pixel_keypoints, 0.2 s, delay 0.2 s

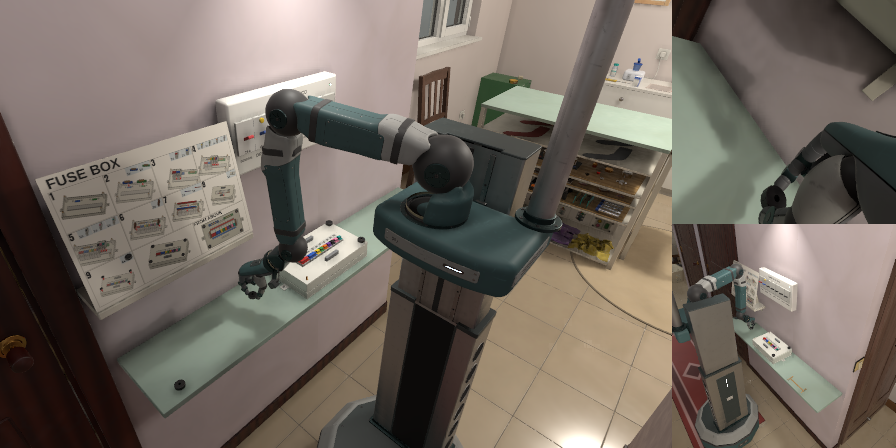R -244 201 1242, -11 81 58, -92 -31 25, 10, tips 15 28 124, 15 62 125, 6 45 63. Base. Camera 936, 3 -83 -56

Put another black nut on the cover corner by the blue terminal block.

R412558498415606500409603498t502514496i502488496m500500500 B489500499
